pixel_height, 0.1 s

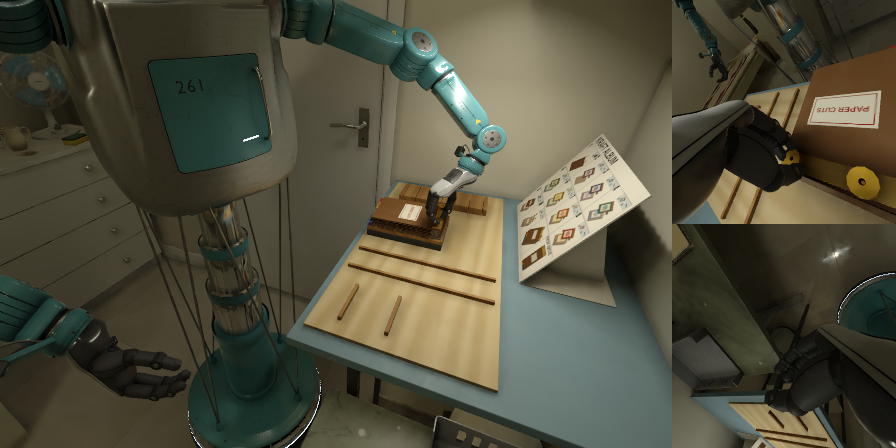R -230 425 293, 100 2 -4, -2 100 4, 24, tips 15 27 124, 21 67 125, 5 66 125. L 271 450 767, 0 100 -1, 89 0 45, 16, tips 18 -29 124, 25 -61 127, 6 -59 124. Base. Camera 540, 0 52 85, 100 1 0

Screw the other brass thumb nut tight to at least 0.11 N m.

R173372116500500500501t500500500i500500500m500499500 L438216090501544500485t497492498i498510497m500503499 B500500500
